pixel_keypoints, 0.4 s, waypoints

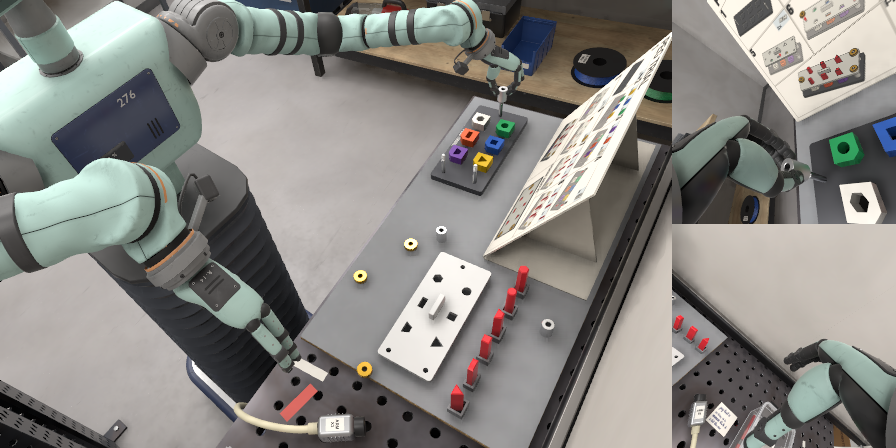R -85 121 568, 17 61 77, 75 43 -51, 81, tips 13 -10 103, 18 89 104, 3 89 105. L 369 -296 1133, 19 56 81, -98 5 20, 13, tips 13 -27 104, 18 -51 105, 4 -52 105. Base. Camera 866, -18 -61 -78

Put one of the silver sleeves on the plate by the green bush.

R386575500 L669235503660303502669301504t501488497i500507498m500505498 B500500500
